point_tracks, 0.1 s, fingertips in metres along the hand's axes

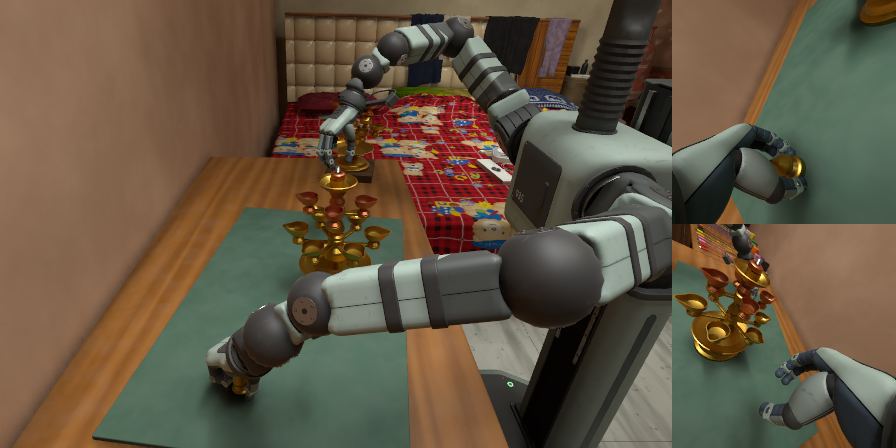R 8 -140 924, 7 92 39, -83 27 -49, 35, tips 13 16 104, 20 63 105, 5 63 105, -8 34 55. L -144 242 626, -3 87 50, 78 33 -53, 24, tips 12 -18 105, 20 -56 106, 5 -54 106, -8 -34 55. Base. Camera 547, 2 -87 -50
0: (334.5, 103.9, 0.876)
1: (348.5, 157.3, 0.937)
2: (328.0, 162.2, 0.910)
3 thumb: (0.013, 0.016, 0.104)
4 index: (0.020, 0.063, 0.105)
5 middle: (0.005, 0.063, 0.105)
6 ring: (-0.008, 0.034, 0.055)
10: (231.5, 324.8, 0.566)
11: (248.8, 392.3, 0.615)
12: (229.5, 376.5, 0.638)
13 thumb: (0.012, -0.018, 0.105)
14 index: (0.020, -0.056, 0.106)
15 middle: (0.005, -0.054, 0.106)
16 ring: (-0.008, -0.034, 0.055)
base: (0.000, 0.000, 0.000)

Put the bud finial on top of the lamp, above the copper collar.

0: (334.5, 103.9, 0.877)
1: (348.5, 157.3, 0.937)
2: (328.0, 162.3, 0.910)
3 thumb: (0.013, 0.015, 0.104)
4 index: (0.020, 0.062, 0.105)
5 middle: (0.005, 0.063, 0.106)
10: (231.4, 324.6, 0.566)
11: (245.0, 389.2, 0.618)
12: (232.9, 379.2, 0.633)
13 thumb: (0.013, -0.028, 0.103)
14 index: (0.019, -0.051, 0.105)
15 middle: (0.005, -0.052, 0.104)
16 ring: (-0.008, -0.034, 0.054)
